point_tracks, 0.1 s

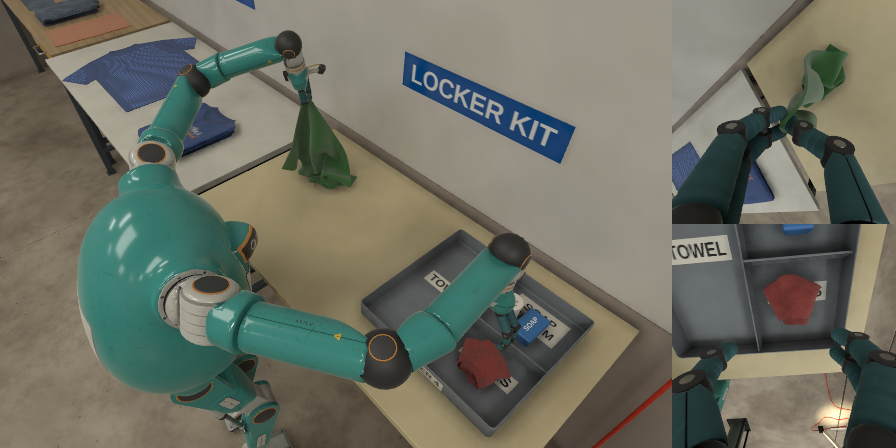R 319 215 958, 4 70 72, 61 55 -57, 103, tips 0 -61 145, 12 58 146, -12 59 146. L -96 -401 1404, 14 35 93, 9 93 -37, 0, tips 0 7 145, 12 -5 147, -12 -3 147. Base. Camera 1856, -3 -70 -72
0: (493.8, 289.2, 0.872)
1: (459.8, 303.1, 0.993)
2: (504.9, 341.4, 0.924)
3: (0.000, -0.061, 0.145)
4: (0.012, 0.058, 0.146)
5: (-0.012, 0.059, 0.146)
10: (296.9, 72.3, 1.293)
11: (305.2, 100.0, 1.400)
12: (304.7, 94.9, 1.408)
13: (0.000, 0.007, 0.145)
14: (0.012, -0.005, 0.147)
15: (-0.012, -0.003, 0.147)
base: (0.000, 0.000, 0.000)

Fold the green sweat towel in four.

0: (482.6, 284.6, 0.882)
1: (453.0, 300.7, 0.999)
2: (490.4, 333.9, 0.939)
3: (0.000, -0.055, 0.145)
4: (0.012, 0.046, 0.147)
5: (-0.012, 0.046, 0.146)
10: (295.7, 64.0, 1.243)
11: (307.0, 95.0, 1.346)
12: (306.2, 90.1, 1.355)
13: (0.000, -0.021, 0.128)
14: (0.012, 0.017, 0.134)
15: (-0.012, 0.019, 0.134)
